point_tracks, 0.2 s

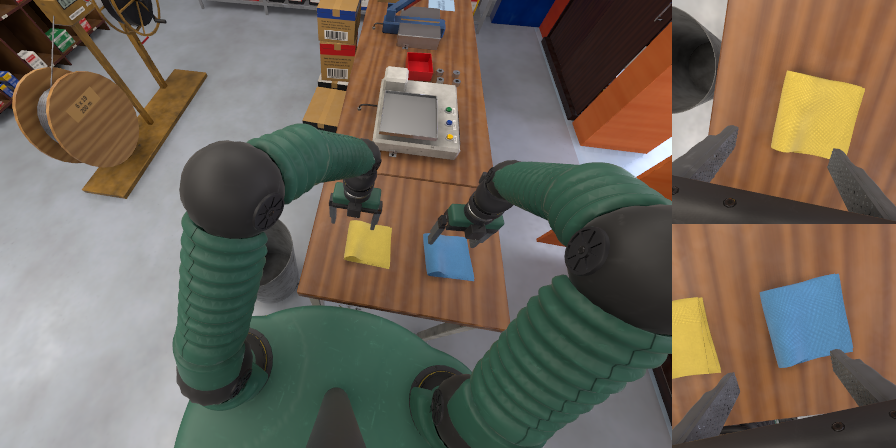R 314 45 705, -1 48 88, 100 8 -4, 101. L 49 -7 741, -1 47 88, 98 17 -8, 100. Base. Head 10 62. Camera 1572, 0 -47 -88
0: (472.2, 217.6, 0.600)
1: (428.7, 237.7, 0.708)
2: (474.2, 241.4, 0.703)
10: (355.5, 196.9, 0.635)
11: (373.4, 224.0, 0.736)
12: (331.5, 216.9, 0.746)
base: (0.000, 0.000, 0.000)
head: (0.175, 1.082)

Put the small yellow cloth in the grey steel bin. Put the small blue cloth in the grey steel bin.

0: (467.2, 225.5, 0.640)
1: (427.0, 243.3, 0.749)
2: (470.1, 246.4, 0.744)
10: (361.9, 207.5, 0.664)
11: (378.5, 232.2, 0.764)
12: (338.1, 225.4, 0.775)
